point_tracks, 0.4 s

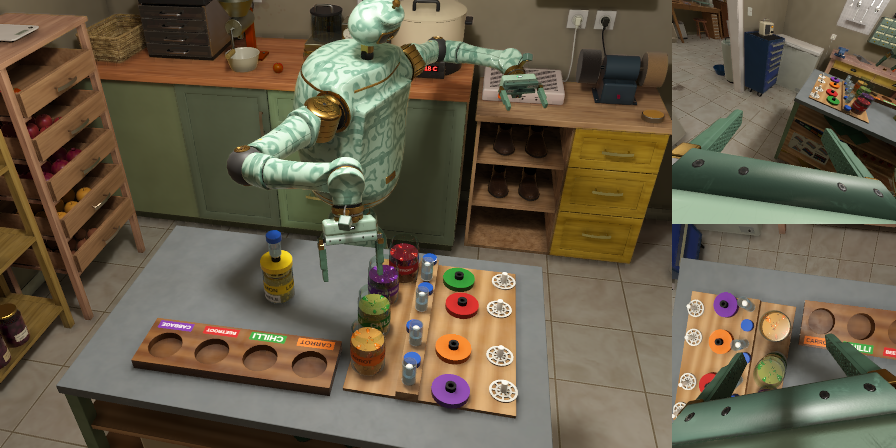R 37 106 1360, 8 97 23, -99 11 -11, 110. L 614 -384 1993, 10 82 -57, -99 8 -7, 110. Base. Camera 1125, -3 -82 -58
0: (347.6, 218.4, 1.333)
1: (380.7, 267.9, 1.368)
2: (322.5, 274.9, 1.353)
10: (515.6, 78.4, 2.061)
11: (505.9, 105.1, 1.988)
12: (545.2, 102.6, 1.997)
base: (0.000, 0.000, 0.000)

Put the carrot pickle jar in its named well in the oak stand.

0: (347.6, 218.2, 1.333)
1: (380.7, 267.7, 1.368)
2: (322.5, 274.7, 1.353)
10: (515.7, 78.4, 2.061)
11: (506.0, 105.1, 1.988)
12: (545.3, 102.6, 1.998)
base: (0.000, -0.009, 0.040)
